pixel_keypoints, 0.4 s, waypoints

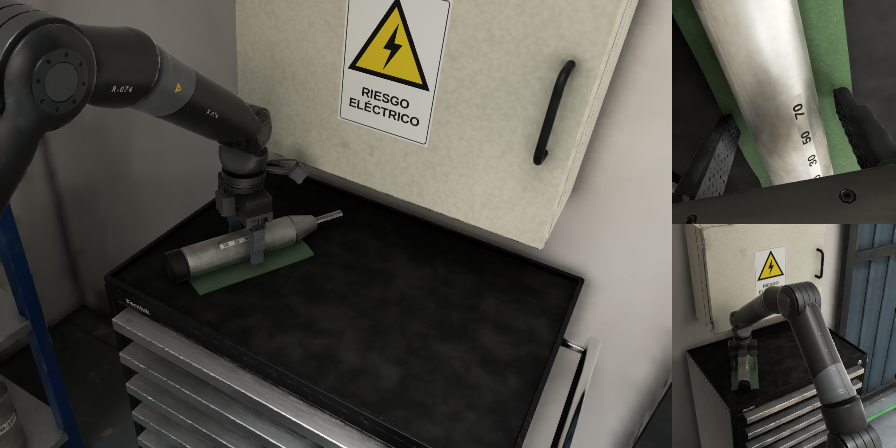R -156 32 1051, -7 81 59, 54 53 -66, 76. Camera 686, 7 -80 -59

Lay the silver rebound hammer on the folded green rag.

R397378429388453436413499432
